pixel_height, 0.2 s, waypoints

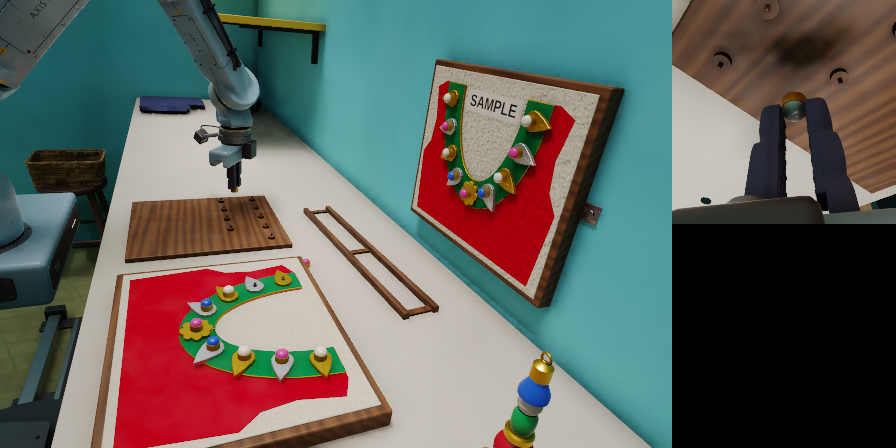R -194 320 898, 1 100 1, -23 1 -97, 13. Base. Camera 385, 3 41 91, 100 -8 0

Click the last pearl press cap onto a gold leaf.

R245195069500500499487 B500499500
